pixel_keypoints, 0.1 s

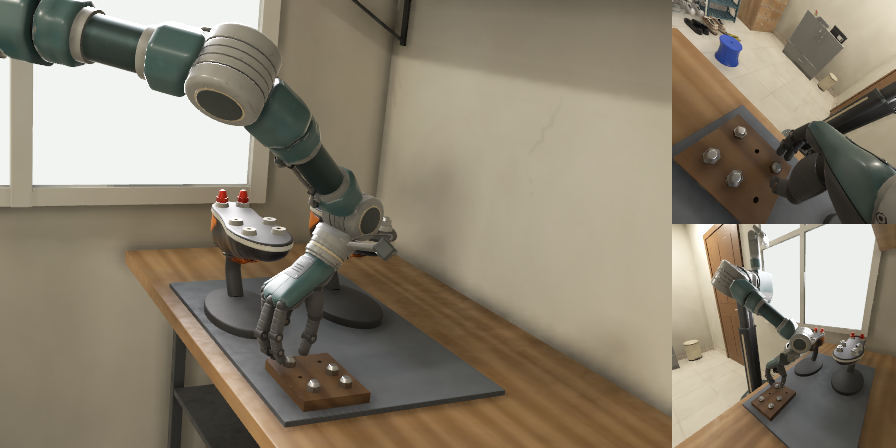R -66 183 1215, -9 96 25, -79 8 -61, 30, tips 15 24 125, 23 69 126, 7 69 125, -10 40 66, -22 39 59. Base. Camera 533, 10 -96 -25

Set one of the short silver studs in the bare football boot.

R460580502467691502439700502t500500500i500500500m500500500r500500500l500500500 B500500500
